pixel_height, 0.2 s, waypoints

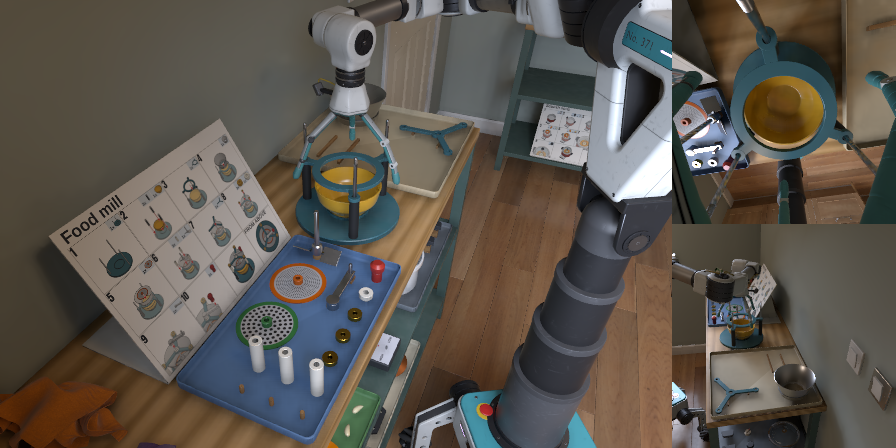R 31 592 978, 0 100 0, 91 0 41, 175, tips 0 -124 183, 107 62 182, -107 62 182. Base. Camera 717, 0 61 79, 100 -1 0

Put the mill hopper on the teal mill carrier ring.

R347151167t500500500i500500500m500500500 B500500500
